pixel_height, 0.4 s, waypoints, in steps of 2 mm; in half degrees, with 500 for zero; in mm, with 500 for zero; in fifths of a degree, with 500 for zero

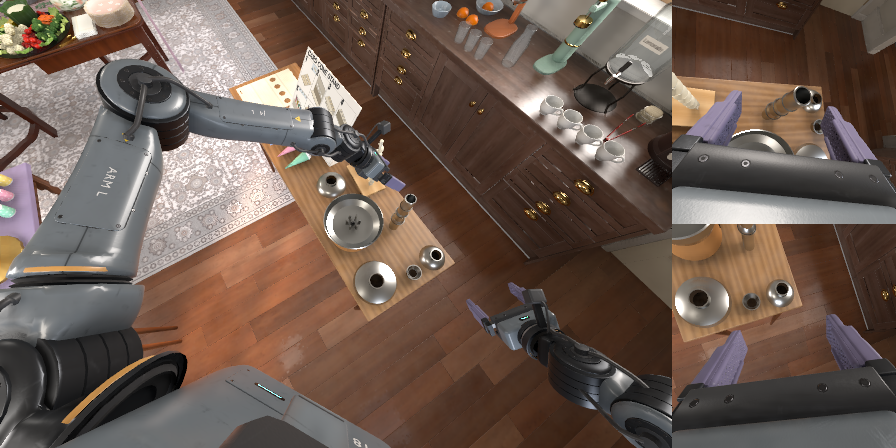R 379 582 34, 3 82 57, 90 -27 35, 94. L 166 590 388, 72 69 3, 30 -27 -92, 94. Head 25 69. Camera 1697, 0 93 36, 100 0 0

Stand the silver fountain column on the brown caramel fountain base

R451247545524509519500 L372141554535469494500
